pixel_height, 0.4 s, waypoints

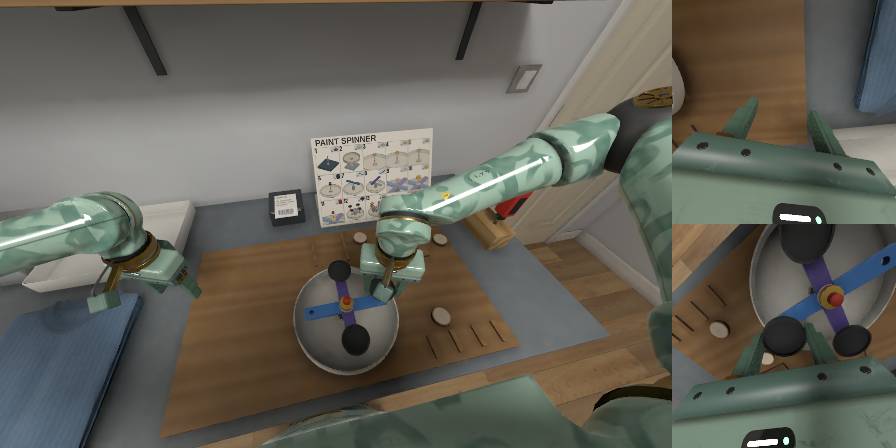R 101 453 230, 0 100 -2, -99 0 15, 56. L -331 436 217, 0 100 0, -99 0 15, 70. Base. Head -12 47. Camera 603, 0 73 68, 100 0 0

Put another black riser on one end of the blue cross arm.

R381288148500500500487 L177289168 B500500500
